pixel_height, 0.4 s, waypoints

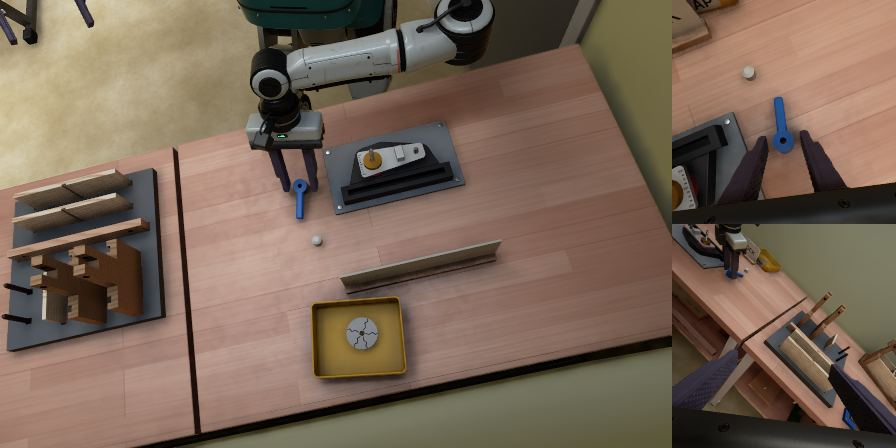R -639 632 654, 31 54 -78, -71 -42 -57, 128. L -195 840 393, -2 96 -29, -100 0 6, 45. Base. Camera 867, -14 93 34, 99 14 0

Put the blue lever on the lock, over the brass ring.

L299183029500500500455 B500500500
